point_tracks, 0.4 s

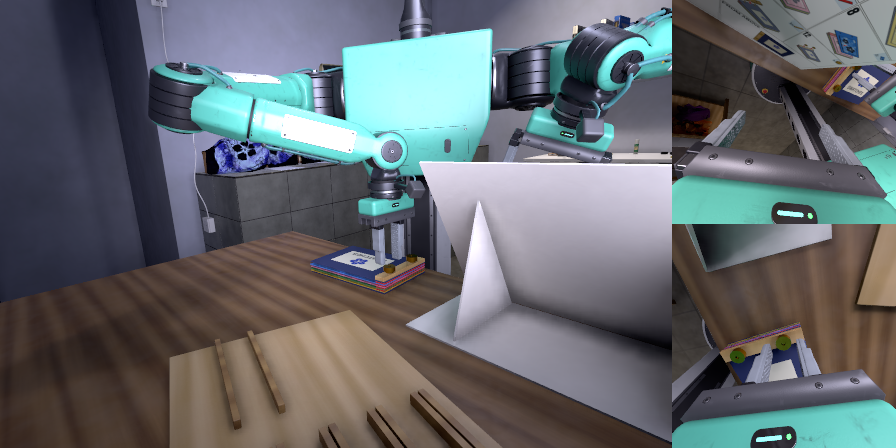R 107 64 752, 7 97 22, -80 19 -57, 36. L 344 -62 627, -6 77 64, -86 -36 35, 110. Base. Camera 312, -7 -97 -23
0: (385.4, 195.9, 0.726)
1: (397.4, 251.3, 0.769)
2: (377.5, 257.8, 0.736)
10: (571.8, 119.1, 0.551)
11: (499.4, 174.1, 0.650)
12: (580.8, 199.3, 0.604)
base: (0.000, 0.000, 0.000)

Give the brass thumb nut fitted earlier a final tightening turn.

0: (385.6, 204.9, 0.731)
1: (397.0, 259.3, 0.775)
2: (378.0, 266.3, 0.741)
10: (571.6, 119.1, 0.551)
11: (499.3, 174.1, 0.650)
12: (580.7, 199.3, 0.604)
